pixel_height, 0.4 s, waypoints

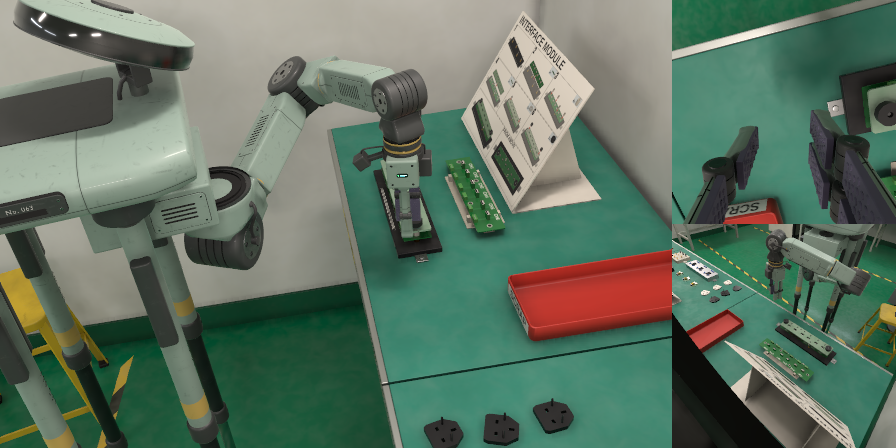R 40 786 1056, 0 100 -1, 13 1 99, 38. Base. Camera 939, -7 59 80, 99 11 0

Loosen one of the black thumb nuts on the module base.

R411190145502513500500 B500500500
